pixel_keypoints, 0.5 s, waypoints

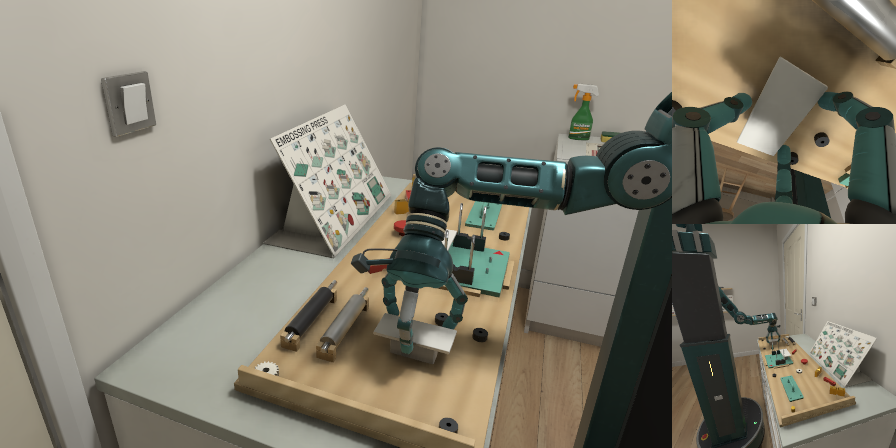R 128 162 761, 2 91 42, 41 -39 82, 86, tips 0 -50 153, 45 26 152, -45 26 153. Base. Camera 528, -1 -91 -42

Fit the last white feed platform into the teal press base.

R583551500571672514585629487t500538491i481489497m518490497 B501500500
